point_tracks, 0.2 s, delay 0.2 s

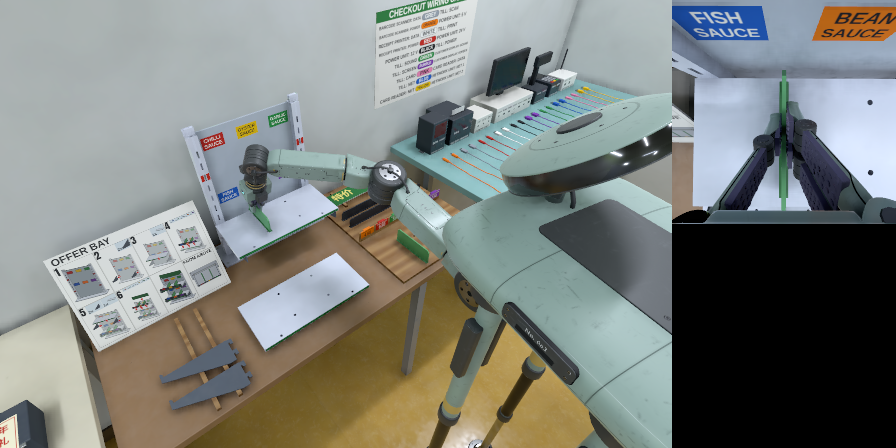R -266 -55 1245, -19 48 86, 81 -42 42, 3. Base. Camera 983, -5 -75 -66
0: (254.6, 185.9, 1.142)
1: (251.1, 207.7, 1.240)
2: (257.3, 204.9, 1.250)
base: (0.000, 0.000, 0.000)

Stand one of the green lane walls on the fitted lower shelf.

0: (254.3, 187.9, 1.147)
1: (251.6, 209.4, 1.246)
2: (257.0, 206.9, 1.255)
